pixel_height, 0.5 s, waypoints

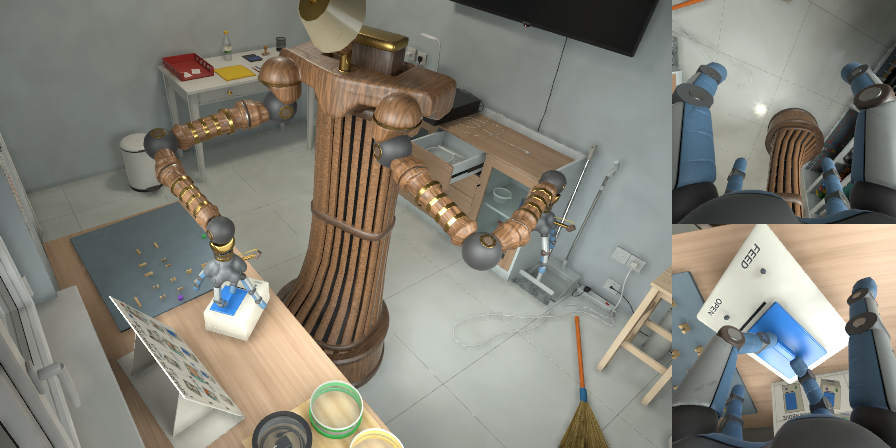R -287 1167 1075, 0 100 0, -27 0 -96, 35, tips 0 -28 178, 123 0 175, 0 27 178, -117 0 177. L 750 1069 1277, 0 100 0, 23 0 -97, 195, tips 0 110 179, 110 0 179, 0 -110 179, -110 0 179. Base. Camera 1279, 4 62 79, 100 -6 0

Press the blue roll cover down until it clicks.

R228294114499499500501t500499500i502500499m500501500r501500500 L524247211500501500500 B501500500
